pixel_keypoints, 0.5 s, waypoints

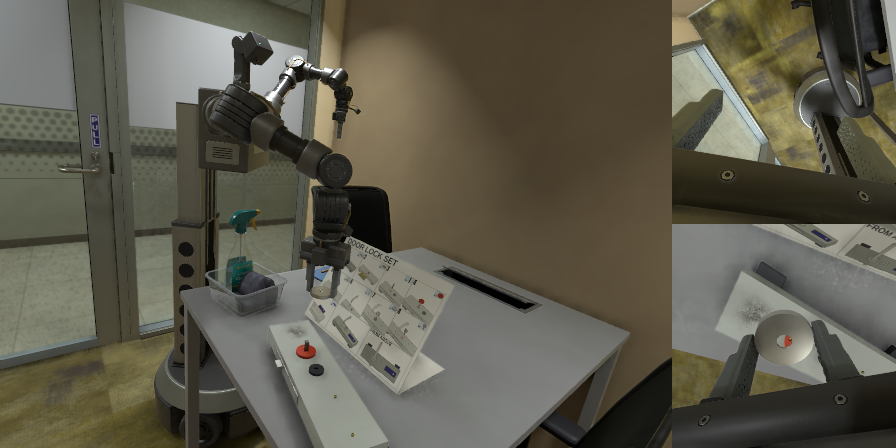R -35 157 843, -10 96 27, 93 19 -32, 52. L 16 -455 1799, -10 96 26, -3 26 -97, 110. Base. Camera 1313, 10 -96 -26

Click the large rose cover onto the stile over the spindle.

R477577432461644432484655434 L505332500 B500500500
